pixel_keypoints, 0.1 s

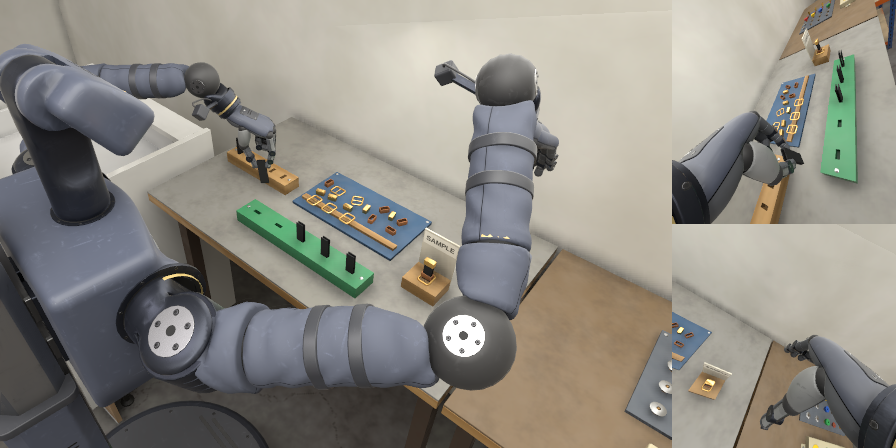R 265 -74 809, -3 75 66, 73 -43 53, 96, tips 15 -12 123, 21 106 124, 4 106 125, -13 107 122, -28 104 102. L -171 -141 1182, 5 79 61, -100 0 8, 6, tips 15 -31 124, 16 -59 125, 6 -45 63, -10 -42 56, -22 -41 51. Base. Camera 802, 3 -75 -66

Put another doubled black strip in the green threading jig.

R686328500 L422355470427428471435429468t501486496i502513495m500500500r499498499l500499499 B500500500
